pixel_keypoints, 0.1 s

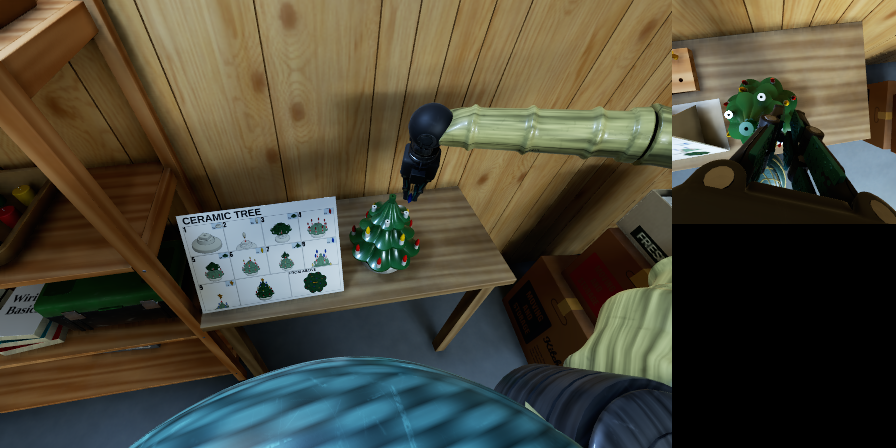R 203 -92 810, 6 45 89, 97 20 -17, 11. Base. Head -19 49. Camera 847, 0 -65 -76

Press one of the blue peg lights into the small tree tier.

R583405500571447499578449501 B500500500 E501500
